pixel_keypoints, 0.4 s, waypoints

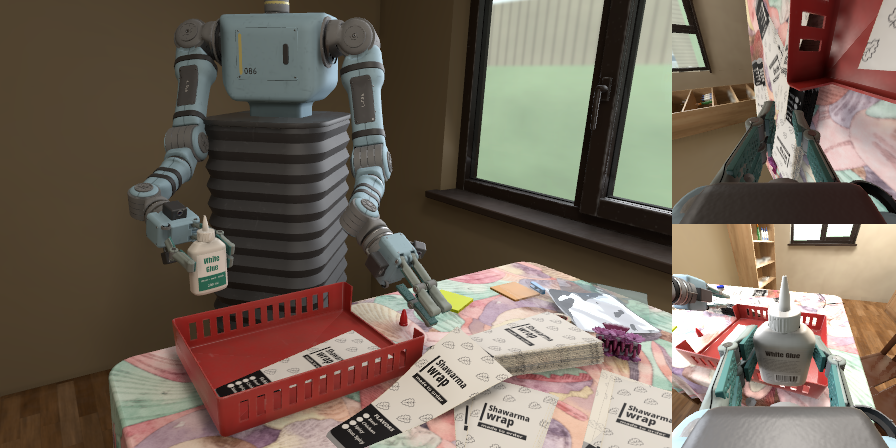R -223 59 885, 69 44 -57, -70 20 -69, 64. L 161 146 857, 50 68 -53, -29 71 64, 22. Camera 466, 1 -96 -28

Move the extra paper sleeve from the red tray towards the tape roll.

R337503500391540498351557502 L567576477603666477613645474
